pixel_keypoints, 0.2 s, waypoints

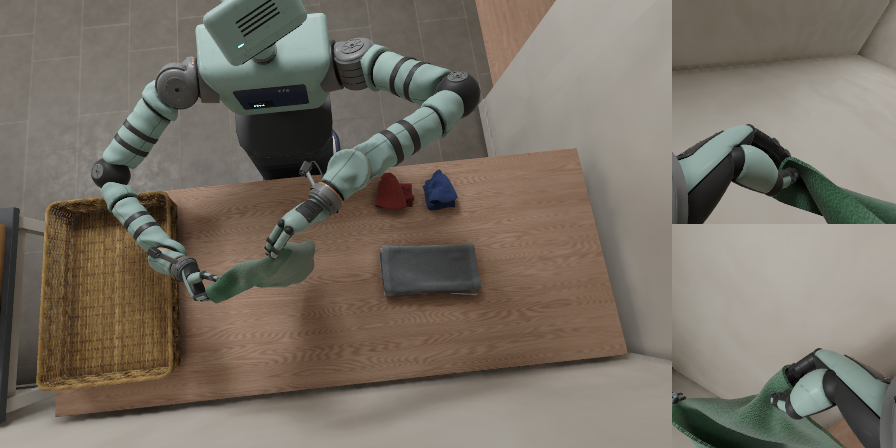R -269 133 830, 86 -25 -44, 18 96 -19, 0, tips 13 35 103, 18 46 105, 3 46 104. L -110 48 657, -53 75 40, 35 -23 91, 0, tips 15 -35 103, 18 -48 105, 3 -47 104. Base. Camera 1186, -1 -20 -98

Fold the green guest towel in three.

R344598479382579487382592487t502516493i499488495m501497499 L483464501t500487495i499511496m500504498 B500499500
